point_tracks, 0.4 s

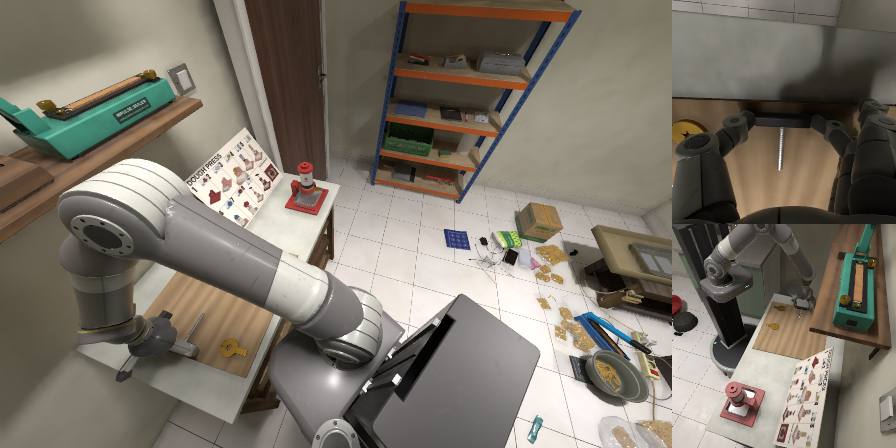R -495 384 707, 0 62 79, -96 -22 17, 74, tips 0 -51 176, 30 104 173, 0 46 178, -30 104 173. Base. Camera 1626, 0 -61 -79
0: (153.7, 336.4, 0.612)
1: (190.7, 349.4, 0.699)
2: (165.6, 340.1, 0.715)
3: (0.000, -0.051, 0.176)
4: (0.030, 0.104, 0.173)
5: (0.000, 0.046, 0.178)
6: (-0.030, 0.104, 0.173)
base: (0.000, 0.000, 0.000)

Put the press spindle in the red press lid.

0: (156.3, 325.6, 0.606)
1: (191.2, 339.3, 0.694)
2: (169.9, 331.5, 0.708)
3: (0.000, -0.038, 0.175)
4: (0.030, 0.102, 0.173)
5: (0.000, 0.028, 0.175)
6: (-0.030, 0.108, 0.170)
